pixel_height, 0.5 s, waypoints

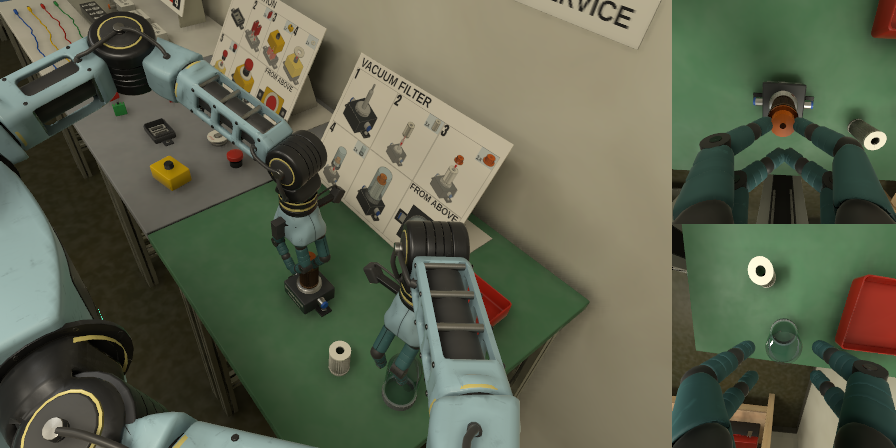R 120 631 375, 0 100 0, 69 0 72, 58, tips 19 -37 131, 19 37 131, -19 37 131, -19 -37 131. L -45 652 561, 0 100 0, 64 0 -76, 18, tips 18 16 130, 19 -18 130, -19 -5 127, -19 6 127. Base. Camera 762, 2 71 71, 100 -2 0

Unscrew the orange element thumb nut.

R407351131500500500501t500500500m500500500r500500500 L312262111499350500485t500482492i500527488m500515491r500485492 B500500500
